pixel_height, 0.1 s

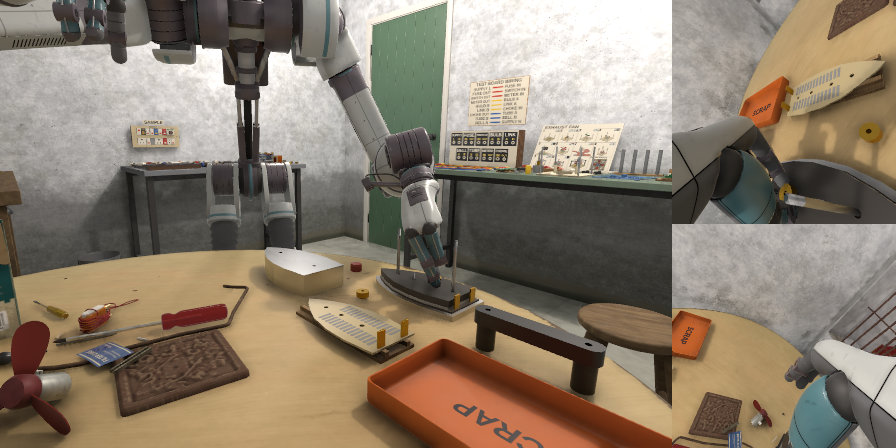R -310 -132 563, 0 100 0, 25 0 -97, 119, tips 21 -14 152, 30 130 154, 6 130 155. L 180 237 681, 32 95 -4, 15 -1 99, 8, tips 21 -39 153, 24 -78 154, 9 -56 79. Base. Camera 291, 0 21 98, 100 0 0

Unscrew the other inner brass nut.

R103039423 L433272056500468498492t501496499i500502500m500500500 B500500500
